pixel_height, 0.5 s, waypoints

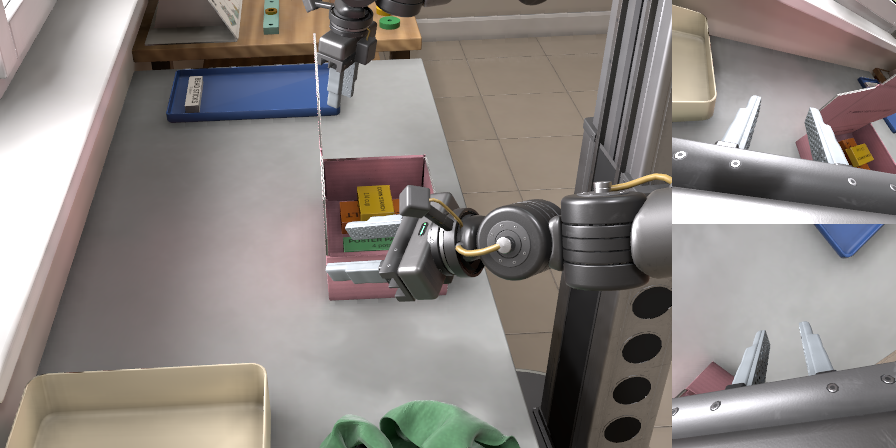R -9 672 1327, -13 99 8, 51 0 86, 34. L 0 582 772, -81 38 44, 37 -25 89, 50. Base. Camera 775, -1 58 82, 100 3 0

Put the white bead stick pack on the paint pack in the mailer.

R248076083500566501500 L348250193 B500500500
